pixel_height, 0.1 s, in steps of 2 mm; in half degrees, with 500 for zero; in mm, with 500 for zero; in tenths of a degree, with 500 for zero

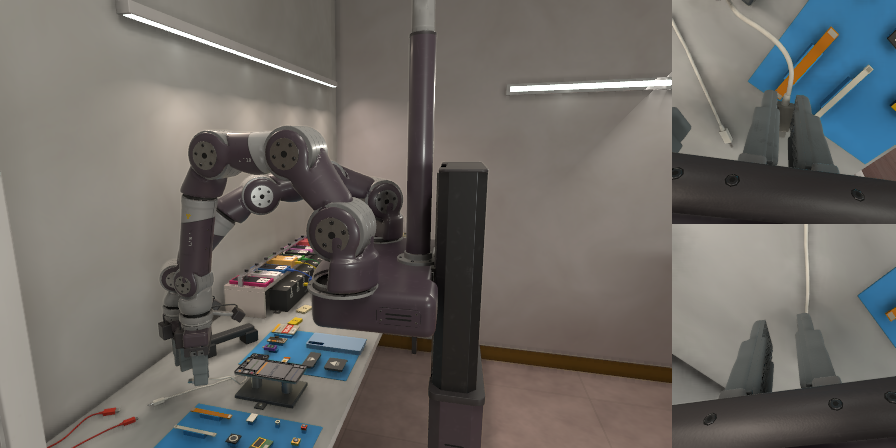R -380 537 968, 0 100 1, 66 0 -75, 24. L -303 514 866, 0 100 0, 20 0 -98, 14. Base. Camera 1408, 0 20 98, 100 1 0

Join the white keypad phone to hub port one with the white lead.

R184364436500500500500 L211379445500500499486 B500500500
